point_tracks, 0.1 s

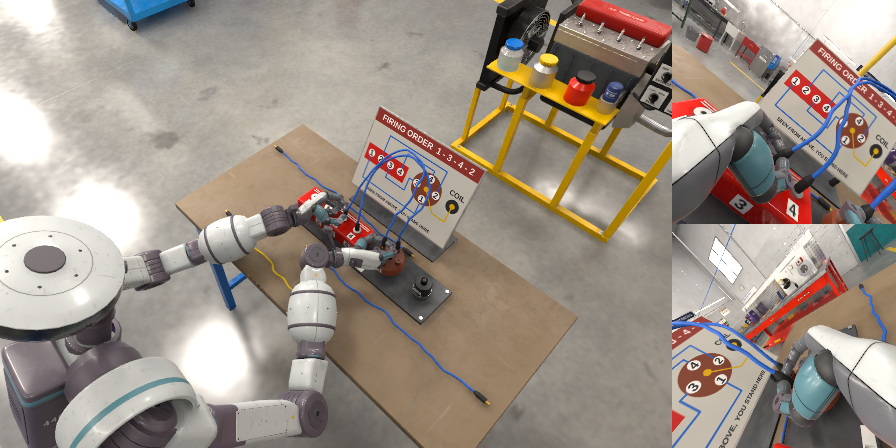R 162 59 1551, 62 -40 68, 77 50 -40, 1, tips 27 42 133, 30 71 135, 9 56 79. L 39 -31 1633, 93 36 12, -22 77 -59, 1, tips 24 -42 133, 27 -71 135, 9 -56 79. Base. Camera 1369, 0 -62 -79
0: (363.6, 257.9, 1.470)
1: (382.3, 239.5, 1.556)
2: (387.5, 242.8, 1.547)
3: (0.027, 0.042, 0.133)
4: (0.030, 0.071, 0.135)
5: (0.009, 0.056, 0.079)
10: (313.5, 201.1, 1.618)
11: (345.7, 216.2, 1.627)
12: (346.9, 211.6, 1.639)
13: (0.024, -0.042, 0.133)
14: (0.027, -0.071, 0.135)
15: (0.009, -0.056, 0.079)
base: (0.000, 0.000, 0.000)

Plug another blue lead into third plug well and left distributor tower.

0: (363.6, 258.1, 1.473)
1: (382.4, 239.8, 1.558)
2: (387.4, 243.0, 1.550)
3: (0.030, 0.059, 0.125)
4: (0.030, 0.056, 0.126)
5: (0.009, 0.056, 0.078)
10: (313.6, 201.4, 1.620)
11: (345.7, 216.4, 1.629)
12: (346.9, 211.9, 1.641)
13: (0.026, -0.057, 0.126)
14: (0.030, -0.055, 0.125)
15: (0.009, -0.055, 0.079)
